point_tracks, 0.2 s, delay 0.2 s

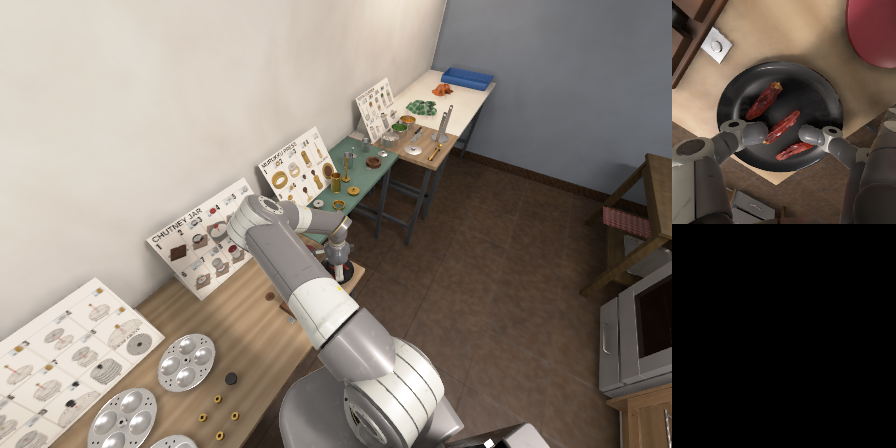R 4 189 1137, 0 67 74, -13 -73 67, 35, tips 0 -31 158, 30 123 158, 0 28 160, -30 125 156. Base. Camera 975, 0 -67 -74
0: (335.9, 251.1, 1.048)
1: (336.7, 273.9, 1.118)
2: (335.0, 262.8, 1.155)
3: (0.000, -0.031, 0.158)
4: (0.030, 0.123, 0.158)
5: (0.000, 0.028, 0.160)
6: (-0.030, 0.125, 0.156)
base: (0.000, 0.000, 0.000)

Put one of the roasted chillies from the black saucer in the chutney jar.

0: (336.0, 251.0, 1.048)
1: (336.6, 272.5, 1.123)
2: (335.2, 264.1, 1.151)
3: (0.000, -0.025, 0.158)
4: (0.030, 0.125, 0.157)
5: (0.000, 0.020, 0.160)
6: (-0.030, 0.126, 0.157)
